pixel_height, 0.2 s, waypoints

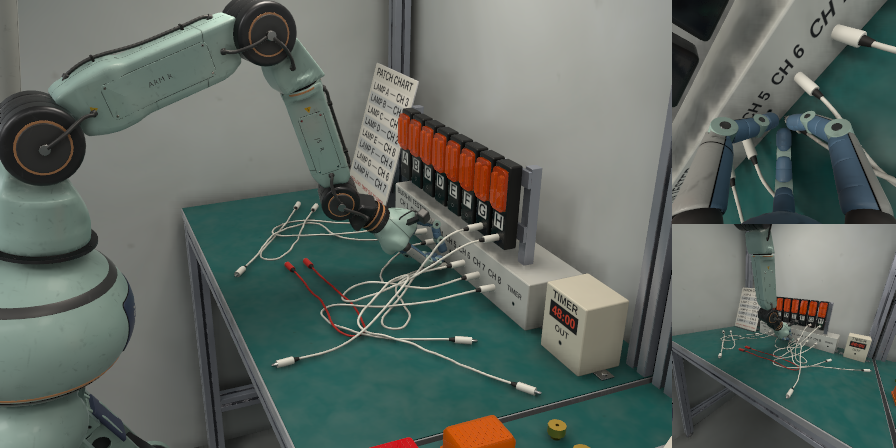R 191 649 1332, 78 60 19, -51 78 -37, 10, tips 0 -15 144, 10 6 142, -10 5 143. Base. Camera 681, -1 40 92, 100 2 0

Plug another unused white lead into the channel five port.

R436255032502501514511t500495503i508504504m492505504 B500500500
